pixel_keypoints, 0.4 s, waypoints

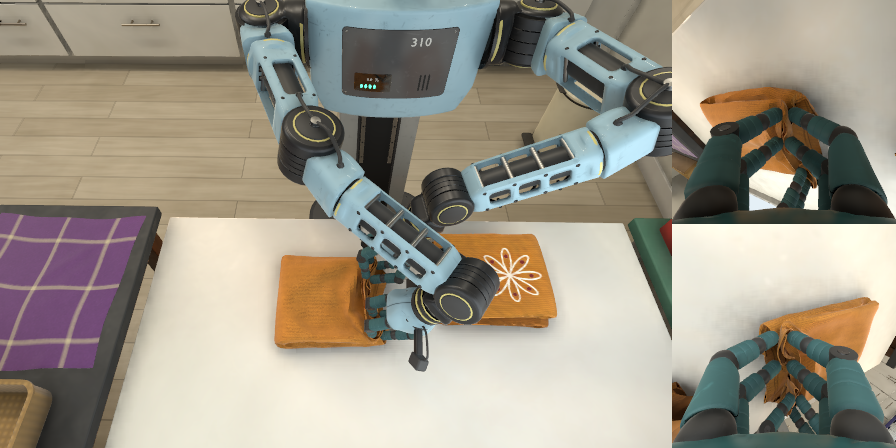R 76 173 731, -44 39 81, -90 -26 -36, 8, tips 19 -13 130, 19 11 130, -19 10 130, -19 -11 130. L 69 84 784, -44 56 70, 86 49 15, 3, tips 19 11 130, 19 -8 128, -19 -8 129, -19 9 129. Base. Camera 749, -1 -54 -84

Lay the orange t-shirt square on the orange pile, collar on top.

R579619484560647495534642492t500490501i500513501m500513501r500487501 L569509486553573494528556495t500513502i500484502m500484502r500515502 B500500500
